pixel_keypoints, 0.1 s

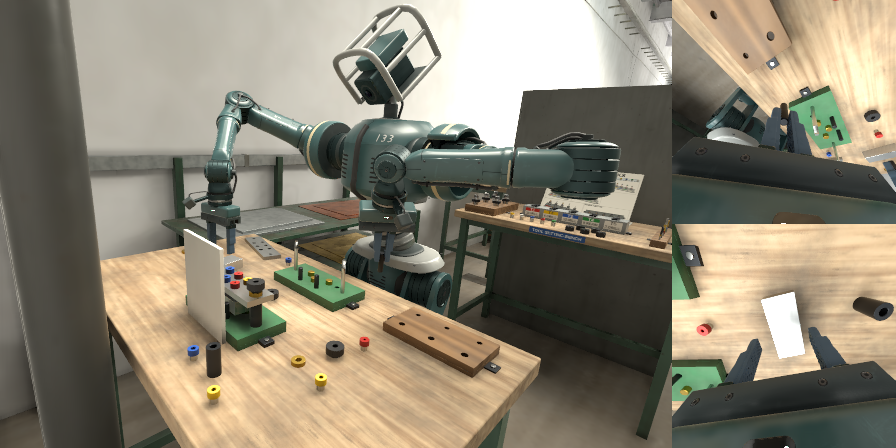R -321 63 1017, -5 97 24, -82 -17 54, 66. L 99 67 784, -3 86 51, -100 -5 1, 11. Base. Camera 402, 5 -97 -25

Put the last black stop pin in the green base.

R384470500396537500376527500 L531453550523526541532527541 B500500500
